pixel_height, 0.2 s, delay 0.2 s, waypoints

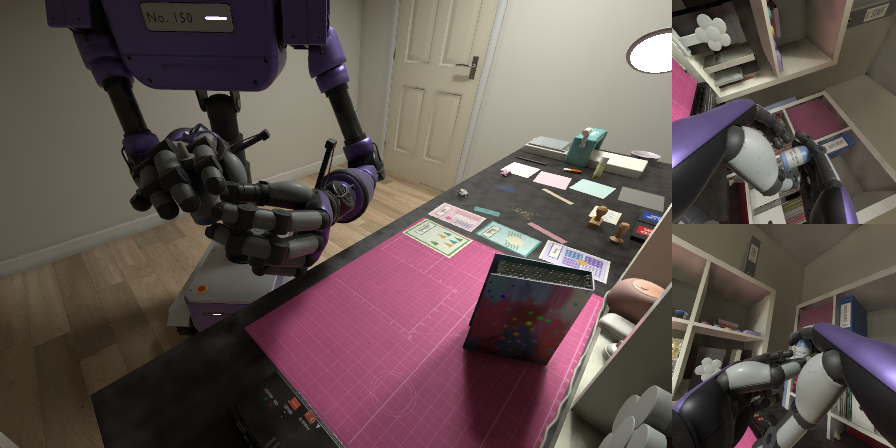R -133 263 407, 55 49 -67, -13 -75 -65, 168, tips 27 -43 201, 40 207 201, 3 207 202, -22 208 196, -49 203 163. L -159 215 377, -80 -38 -47, -51 0 86, 68, tips 26 -35 217, 41 -129 219, 11 -129 219, -17 -71 115, -37 -68 104. Camera 487, 1 54 84, 100 -2 0

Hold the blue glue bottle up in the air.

R248224224499500501500t501500500i471507491m526486504r500500499l500501499 L203204280501500498501t499499501i500499500m500499500r500500500l501500500
